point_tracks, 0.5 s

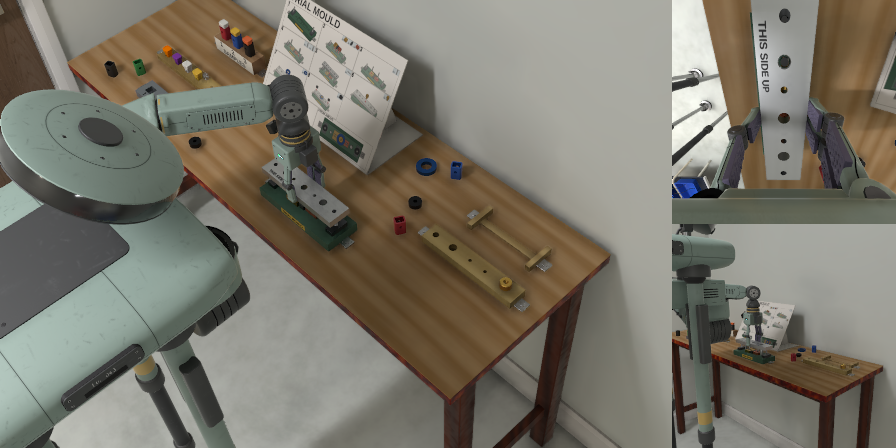R -67 -80 1851, 9 64 76, 74 -55 38, 54. Base. Camera 1437, -9 -64 -76
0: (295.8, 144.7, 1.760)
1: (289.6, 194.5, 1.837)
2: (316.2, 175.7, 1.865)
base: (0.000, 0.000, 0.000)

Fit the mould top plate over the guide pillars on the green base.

0: (296.5, 148.7, 1.768)
1: (292.1, 196.9, 1.847)
2: (315.1, 180.6, 1.871)
